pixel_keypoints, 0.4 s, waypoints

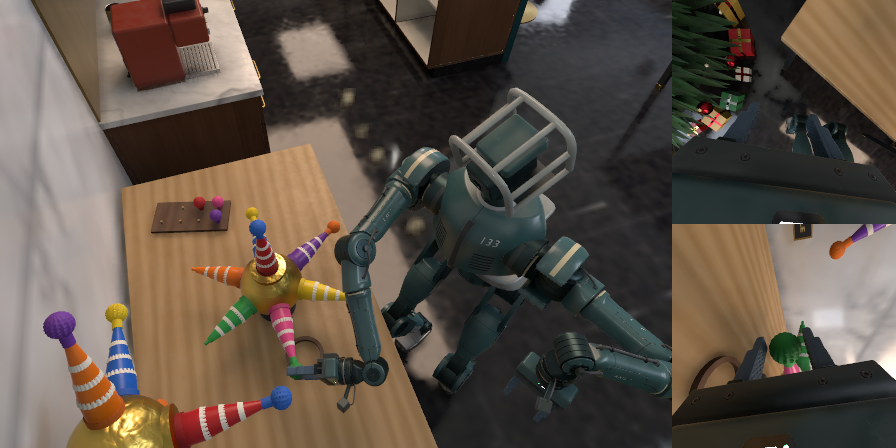R -105 385 1205, -97 10 22, -24 -46 -85, 50. L 412 390 1027, -17 70 69, -69 -59 43, 66. Base. Camera 1334, -1 -59 -81

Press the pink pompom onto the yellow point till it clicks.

R511719496470725497461716497 L712724500 B500500500
